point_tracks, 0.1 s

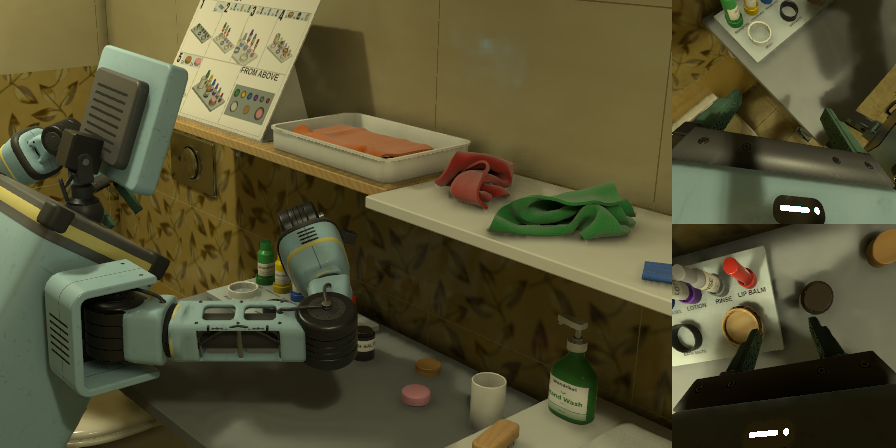R -10 171 1858, 27 82 51, 65 24 -72, 66. L -458 -19 2050, 59 80 8, -28 30 -91, 110. Base. Camera 832, 0 -95 -31
0: (312.5, 261.3, 1.797)
1: (315.6, 303.9, 1.889)
2: (344.2, 317.3, 1.827)
10: (88.0, 169.3, 2.040)
11: (107.2, 223.3, 1.991)
12: (136.3, 205.8, 2.109)
base: (0.000, 0.000, 0.000)

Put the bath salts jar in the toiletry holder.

0: (322.4, 270.1, 1.771)
1: (329.2, 310.6, 1.866)
2: (356.8, 325.3, 1.801)
10: (88.1, 169.1, 2.040)
11: (107.4, 223.2, 1.991)
12: (136.4, 205.7, 2.110)
